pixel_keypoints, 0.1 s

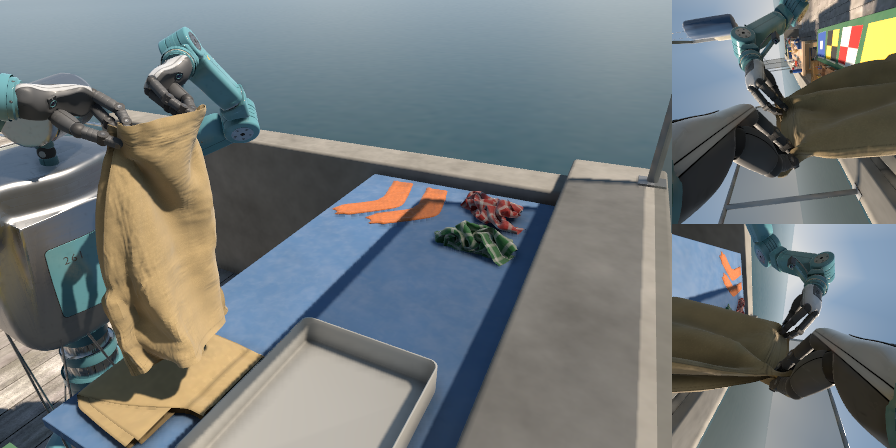R -332 -133 730, 83 56 3, 41 -64 65, 1, tips 16 36 125, 21 52 126, 3 52 126. L -260 -190 837, 62 73 -29, 55 -14 82, 0, tips 15 -34 125, 21 -48 125, 4 -48 126. Base. Camera 752, -3 -89 -46

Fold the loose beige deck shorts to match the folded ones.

R218303500280373502288365498t504539480i497474486m502486492 L317273500t505461480i496524486m502514492 B500500500
